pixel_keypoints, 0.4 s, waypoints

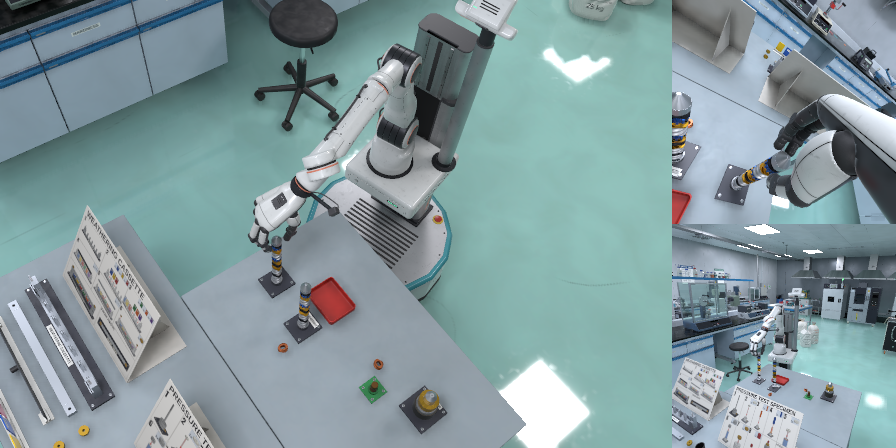R -167 45 1805, -8 53 85, -89 34 -29, 39, tips 21 36 177, 34 97 179, 9 97 178, -14 57 89, -31 56 82. Base. Camera 1805, 8 -54 -84

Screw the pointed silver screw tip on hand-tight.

R441487500446515500435528500t501509500i500489500m500490500r500499505l501500502 B500500500
